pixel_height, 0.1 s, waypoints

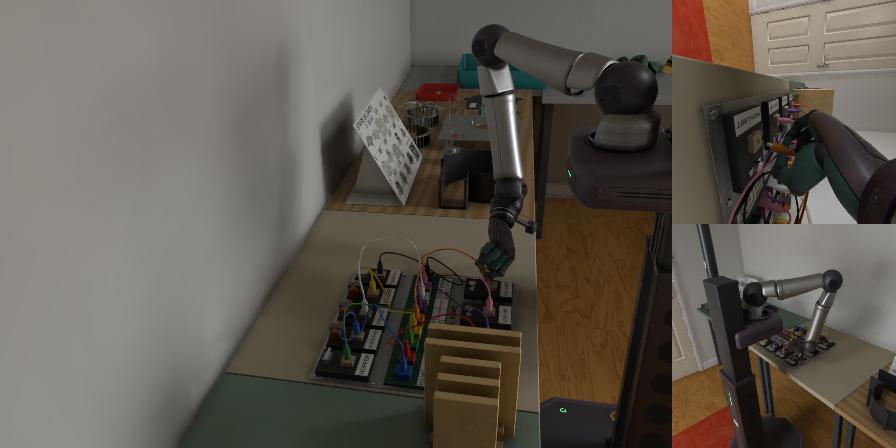R 291 822 1292, -67 69 -26, 26 -10 -96, 2, tips 18 34 106, 19 58 108, 6 45 65, -10 43 57, -22 41 52. Base. Camera 885, -3 46 89, 100 6 0

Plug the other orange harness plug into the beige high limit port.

R483277051500500499498t500504498i500496498m500500499r500499500l501499500 B500500500
